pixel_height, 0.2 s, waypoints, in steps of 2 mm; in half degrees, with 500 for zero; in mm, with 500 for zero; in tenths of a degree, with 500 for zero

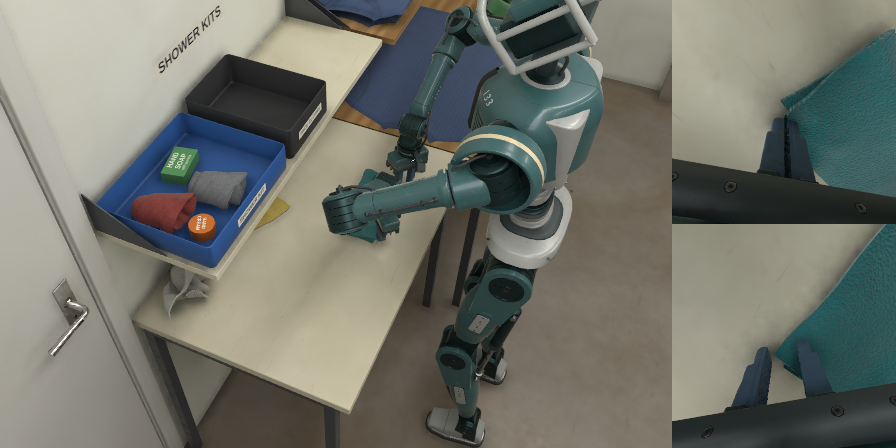R 183 1458 1416, -6 100 -5, -86 -7 -50, 28. L 110 1458 1220, -2 100 8, -34 -8 94, 2. Base. Camera 2255, -1 76 65, 100 1 0

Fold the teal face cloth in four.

R402183397500500499496 L380235397500500500501 B500500500
